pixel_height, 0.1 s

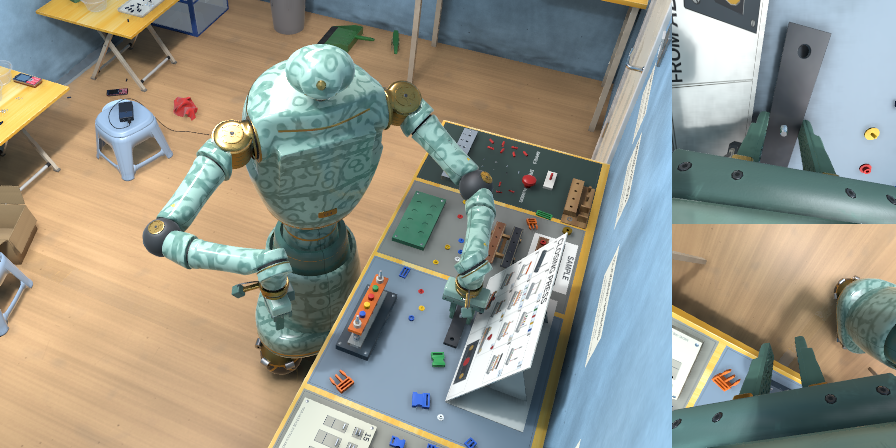R -136 1361 952, 0 100 0, -38 0 92, 27. L 346 1465 1038, 0 100 0, -91 0 41, 35. Base. Camera 1479, 1 73 68, 100 -1 0

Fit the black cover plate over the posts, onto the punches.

R276319118 L458309043500500500465 B500500500
